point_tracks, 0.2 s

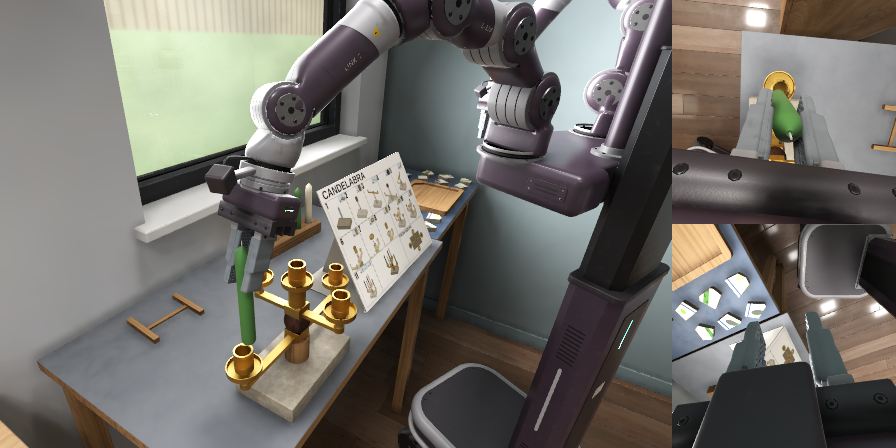R 463 -266 1177, -4 89 45, 70 34 -62, 40. L -123 72 521, -25 95 16, -81 -30 51, 23. Base. Camera 582, 5 -90 -44
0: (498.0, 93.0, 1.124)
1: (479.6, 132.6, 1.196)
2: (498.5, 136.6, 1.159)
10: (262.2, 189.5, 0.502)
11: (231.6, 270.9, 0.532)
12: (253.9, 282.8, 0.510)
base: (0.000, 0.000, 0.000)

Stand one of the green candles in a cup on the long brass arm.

0: (497.9, 93.0, 1.124)
1: (479.5, 132.6, 1.196)
2: (498.5, 136.6, 1.159)
10: (256.5, 196.7, 0.498)
11: (231.2, 281.0, 0.523)
12: (241.8, 287.0, 0.513)
